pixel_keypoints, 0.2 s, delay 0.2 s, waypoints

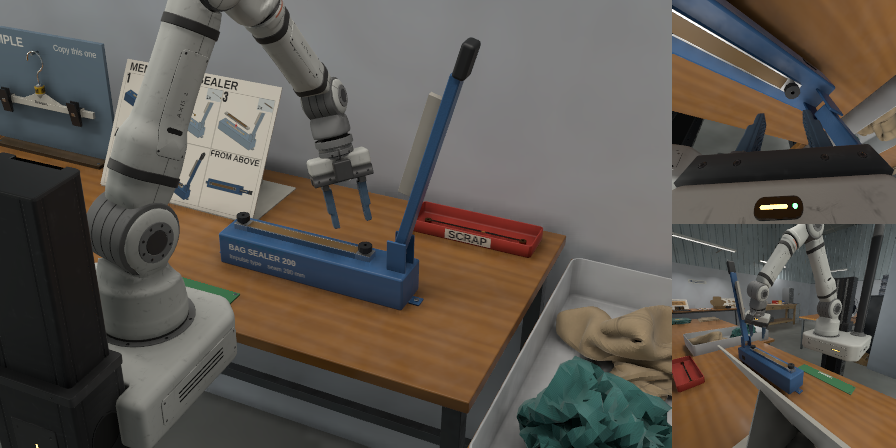R 29 -12 1736, 22 95 21, 96 -25 11, 50. Base. Camera 1803, -1 -87 -49

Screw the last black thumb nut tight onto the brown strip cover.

R474386503490484483519460498 B500500499
